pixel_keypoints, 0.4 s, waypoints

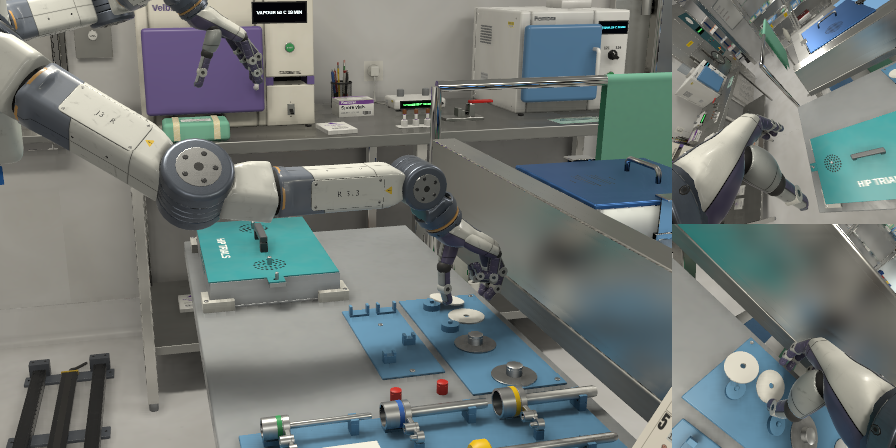R 208 110 1295, 1 96 29, 92 -12 37, 54, tips 15 12 124, 24 82 125, 6 81 125, -10 40 66, -22 39 60. L -202 -272 1538, 1 96 29, -88 14 -45, 96, tips 15 12 123, 21 -106 124, 4 -106 125, -13 -107 122, -28 -104 102. Base. Camera 526, -1 -96 -29

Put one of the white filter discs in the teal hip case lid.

R631519507607631506649619508t500500500i500500500m500500500r500500500l500500500 L390185500
